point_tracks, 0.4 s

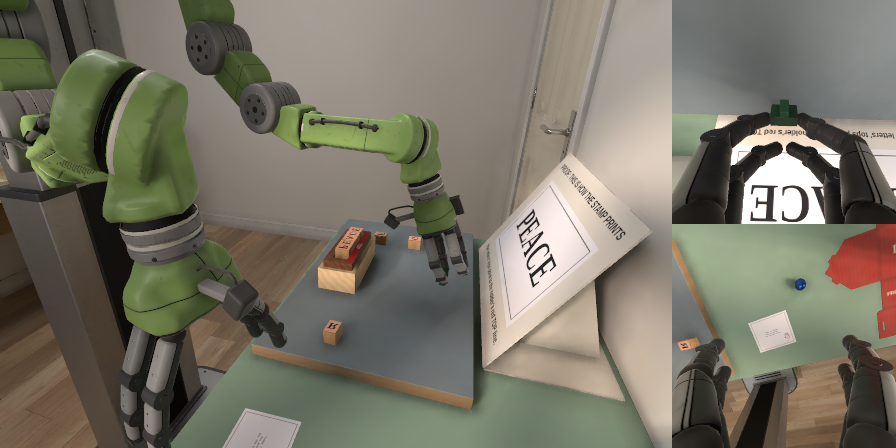R -120 154 369, 11 90 42, -55 41 -73, 126, tips 18 -74 147, 18 74 147, -18 74 147, -18 -74 147. L 218 83 684, 38 89 26, 31 -39 87, 25, tips 19 20 147, 18 -21 146, -18 -9 143, -18 10 144. Base. Camera 1212, -1 -91 -40
0: (179.8, 275.9, 0.318)
1: (265.0, 331.3, 0.422)
2: (147.0, 437.6, 0.316)
3: (0.018, -0.074, 0.147)
4: (0.018, 0.074, 0.147)
5: (-0.018, 0.074, 0.147)
6: (-0.018, -0.074, 0.147)
10: (432.7, 209.8, 0.653)
11: (453.1, 262.2, 0.704)
12: (452.3, 274.3, 0.664)
13: (0.019, 0.020, 0.147)
14: (0.018, -0.021, 0.146)
15: (-0.018, -0.009, 0.143)
16: (-0.018, 0.010, 0.144)
base: (0.000, 0.000, 0.000)

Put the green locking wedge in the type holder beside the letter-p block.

0: (179.5, 275.9, 0.318)
1: (264.8, 331.5, 0.422)
2: (146.7, 437.8, 0.316)
10: (396.5, 200.6, 0.649)
11: (413.1, 249.6, 0.716)
12: (419.7, 257.2, 0.688)
13: (0.019, 0.017, 0.146)
14: (0.018, -0.017, 0.146)
15: (-0.018, -0.016, 0.146)
16: (-0.018, 0.018, 0.146)
